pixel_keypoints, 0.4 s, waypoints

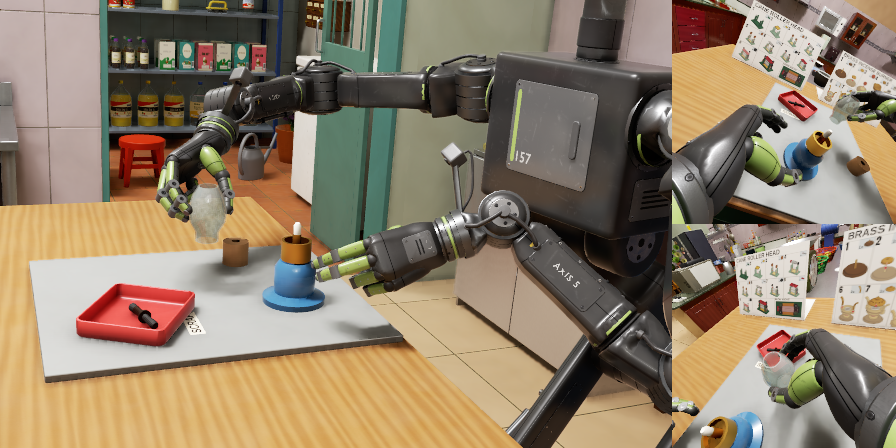R -187 -23 1161, 35 83 -42, -86 10 -51, 47, tips 15 14 124, 24 77 125, 6 76 125, -10 41 57, -22 41 52. L 9 52 1111, -71 27 65, 63 -18 76, 71, tips 15 -4 124, 23 -90 126, 6 -90 126, -10 -40 66, -21 -39 60. Base. Camera 459, 7 -96 -29

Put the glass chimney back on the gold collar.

R398325491427423474390425490t501521497i499489498m500489497r500502499l500500500 L573521500524546498485566501t500500500i500500500m500500500r500500500l500500500 B500500500
